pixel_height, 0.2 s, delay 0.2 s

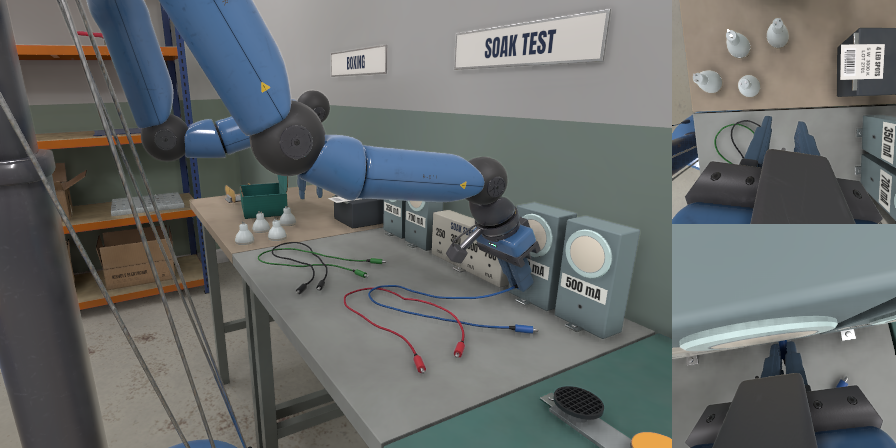R 325 343 754, 44 87 22, 44 1 -90, 10. L -69 258 1123, -8 94 33, 97 -1 24, 34. Base. Camera 392, -1 29 96, 100 2 0

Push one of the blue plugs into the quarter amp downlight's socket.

R521278050501500498490 L311192132500500501500 B501500501
